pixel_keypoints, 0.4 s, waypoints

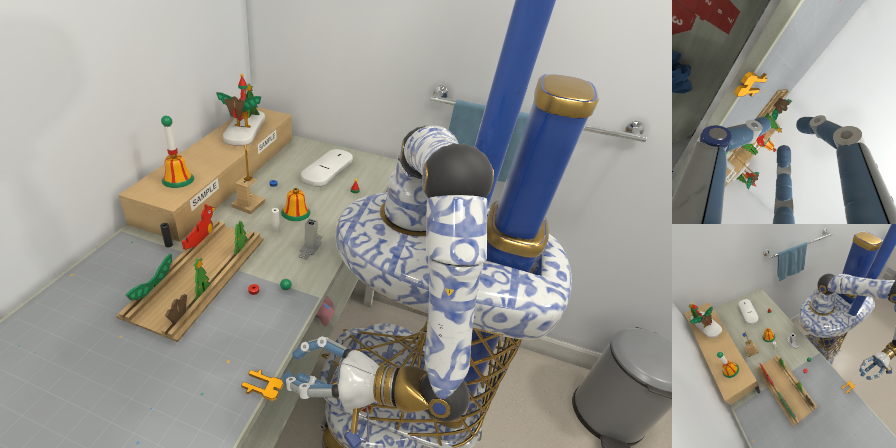R -66 256 758, -91 -1 41, -27 -74 -61, 35, tips 0 -26 147, 22 12 147, -22 12 147. Base. Camera 766, 6 -79 -61

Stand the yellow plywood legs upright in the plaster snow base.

R531763538470750520466720519i500500500m500500500 B500500500
